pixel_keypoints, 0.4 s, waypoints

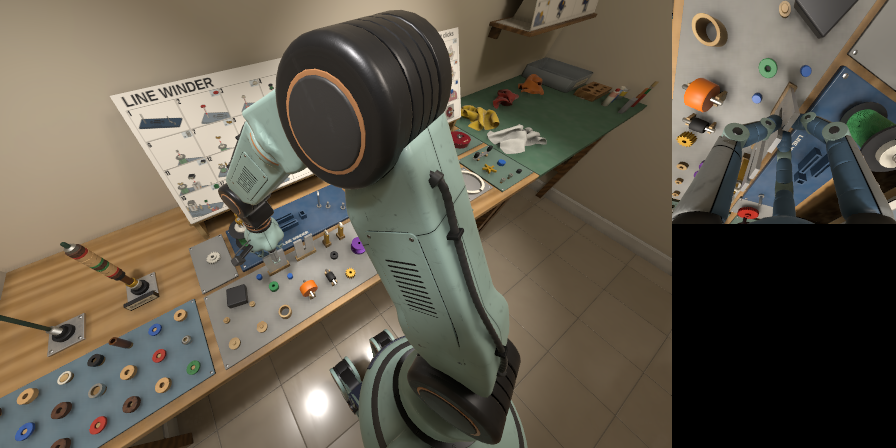R -179 88 665, 0 59 80, -54 -68 50, 11, tips 0 -11 148, 13 8 147, -12 8 147. Base. Camera 669, 0 -60 -80

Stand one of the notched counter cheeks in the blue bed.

R426508497438548502435540494t500511495i496496498m502496498
